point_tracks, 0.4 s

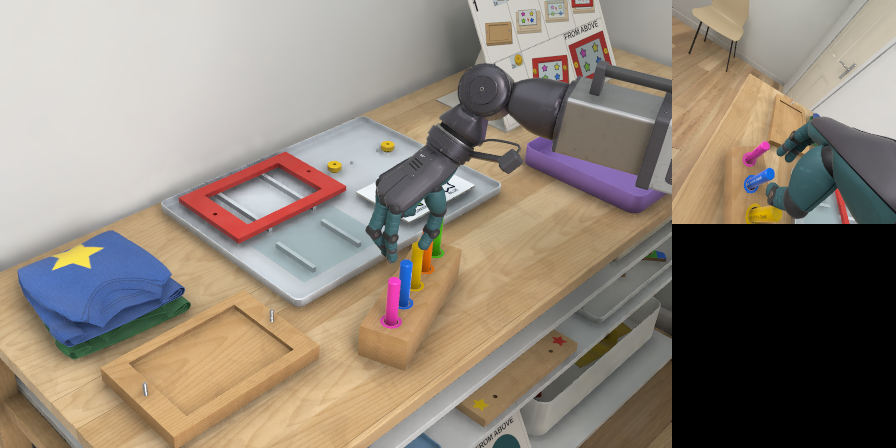R 96 29 1183, -2 82 56, -90 22 -36, 38, tips 15 21 122, 23 74 123, 6 74 123, -9 31 78, -18 32 70. Base. Camera 842, 3 -83 -56
0: (412.3, 168.4, 1.115)
1: (424.3, 239.8, 1.193)
2: (386.9, 249.7, 1.172)
3: (0.015, 0.021, 0.122)
4: (0.023, 0.074, 0.123)
5: (0.006, 0.074, 0.123)
6: (-0.009, 0.031, 0.078)
7: (-0.018, 0.032, 0.070)
base: (0.000, 0.000, 0.000)

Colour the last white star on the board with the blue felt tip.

0: (411.2, 200.7, 1.141)
1: (422.5, 268.8, 1.219)
2: (386.0, 278.8, 1.198)
7: (-0.017, 0.032, 0.071)
